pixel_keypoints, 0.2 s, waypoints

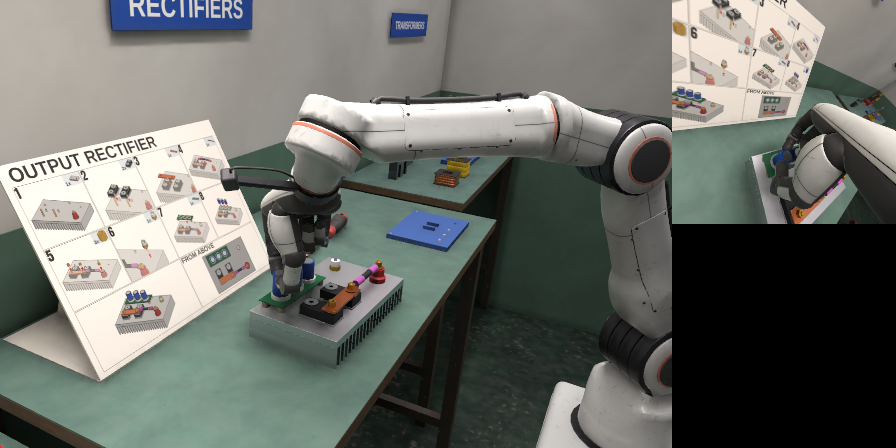R -82 90 856, -7 93 36, -28 -36 89, 8, tips 24 45 154, 26 86 156, 9 64 89, -15 61 80, -31 59 72. Base. Camera 476, 6 -93 -36

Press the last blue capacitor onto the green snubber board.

R448478500446595505443585496t501509496i502490496m500500500r500501500l501500500 B500500500
